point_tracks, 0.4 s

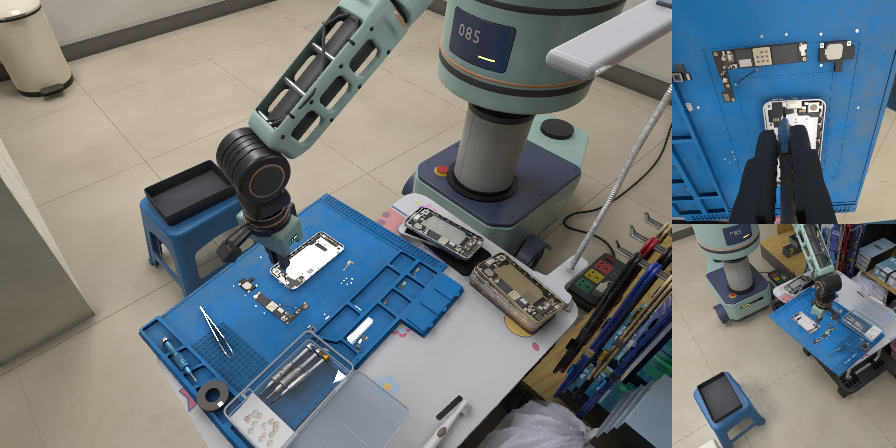R -92 71 771, 7 64 77, -82 -40 40, 10. Camera 1083, -1 -70 -71
0: (267.6, 219.3, 0.679)
1: (287.3, 269.4, 0.765)
2: (273.6, 261.7, 0.777)

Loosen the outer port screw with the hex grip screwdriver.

0: (269.8, 221.8, 0.681)
1: (286.5, 268.9, 0.771)
2: (276.0, 265.3, 0.777)
